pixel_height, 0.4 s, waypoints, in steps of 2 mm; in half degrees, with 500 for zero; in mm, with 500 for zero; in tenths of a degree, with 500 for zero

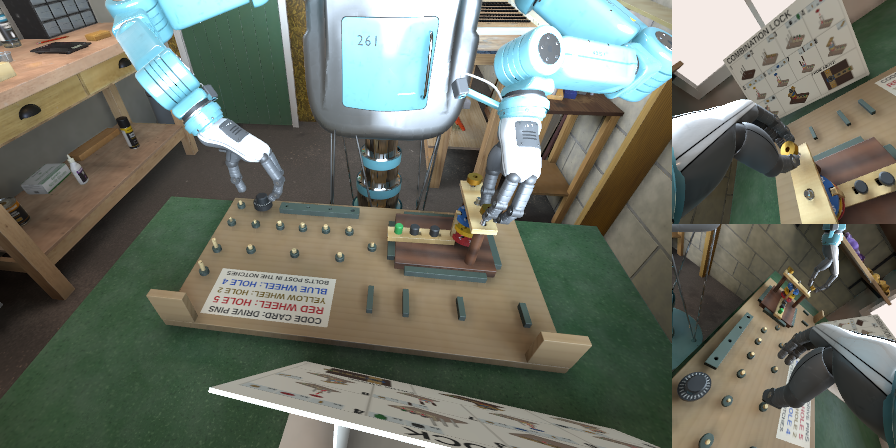R -157 366 515, 0 100 0, 95 0 -31, 52, tips 15 13 124, 24 80 125, 7 80 125. L 235 342 414, -14 99 -1, -3 1 100, 18, tips 15 -29 124, 24 -61 125, 6 -63 125. Base. Camera 1306, -2 66 75, 100 3 0

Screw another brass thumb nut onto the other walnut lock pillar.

R256188470500500500501t500499500i500500500m500500500 L487209480499500497485t501485496i499507498m500508497 B500499500
